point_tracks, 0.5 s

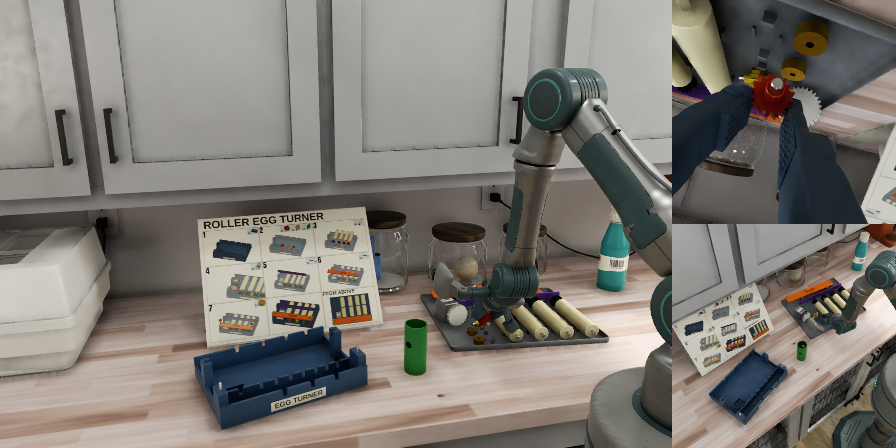R 356 222 1326, -6 43 90, -100 5 -9, 28. Base. Camera 648, -2 -96 -26
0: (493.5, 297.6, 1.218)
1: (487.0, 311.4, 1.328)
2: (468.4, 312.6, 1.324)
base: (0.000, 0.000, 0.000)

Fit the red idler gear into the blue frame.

0: (459.6, 282.5, 1.152)
1: (447.0, 298.8, 1.261)
2: (439.0, 299.6, 1.258)
